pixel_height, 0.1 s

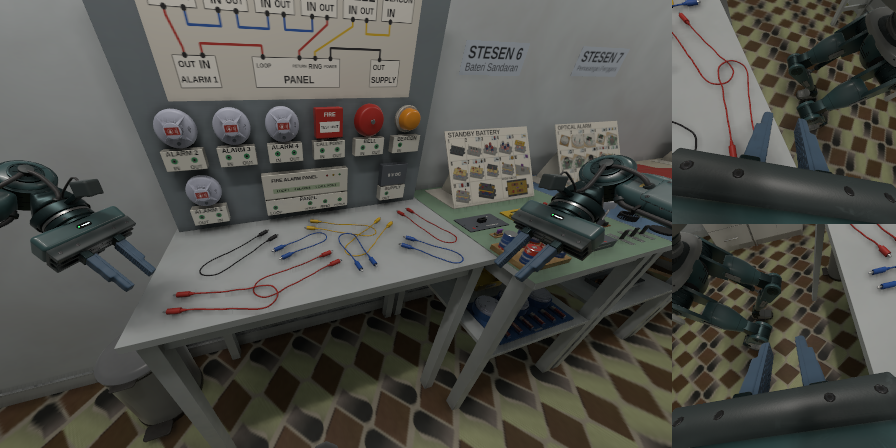R 319 285 319, -66 71 -27, -37 1 93, 28. L -345 285 296, 67 71 -22, -31 0 -95, 28. Base. Head -2 31. Camera 426, 0 52 85, 100 0 0

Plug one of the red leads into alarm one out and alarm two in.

R511266141 L136275140500500500500 B509508509
